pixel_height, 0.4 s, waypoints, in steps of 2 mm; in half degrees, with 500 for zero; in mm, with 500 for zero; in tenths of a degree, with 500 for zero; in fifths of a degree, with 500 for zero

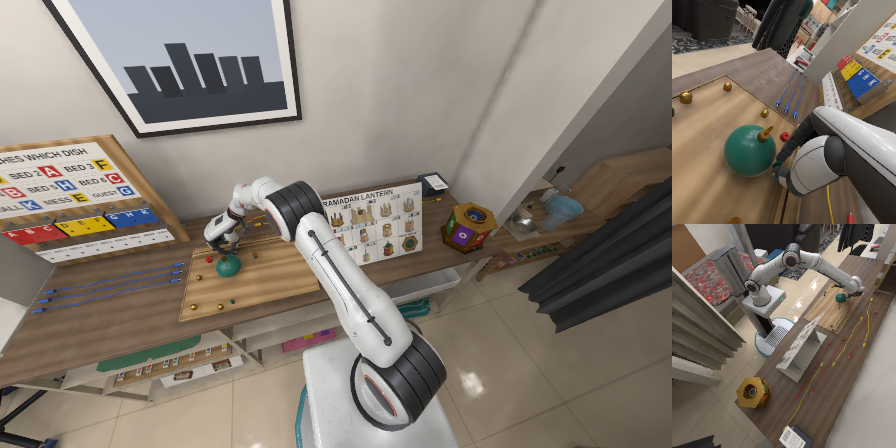R -446 771 540, -4 100 -1, -97 -4 -24, 0, tips 21 50 176, 24 79 178, 9 63 93, -14 59 82, -31 59 74. Base. Head -15 48. Camera 1596, 0 74 67, 100 0 0

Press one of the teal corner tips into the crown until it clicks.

R239236452500516500500t502513496i502485495m500500497r499502497l500500499 E500500
